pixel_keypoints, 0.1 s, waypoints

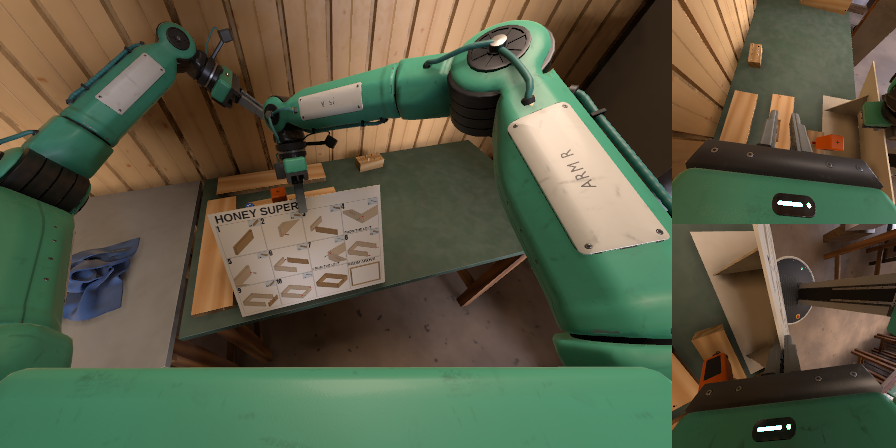R -83 -41 561, 12 93 36, 21 33 -92, 3. L -207 -312 628, 68 32 66, 25 75 -62, 18. Base. Head 0 50. Camera 1459, 0 -64 -77

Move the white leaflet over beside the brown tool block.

R457402507465475500466478512 L381284500425335500424326500 B500500500
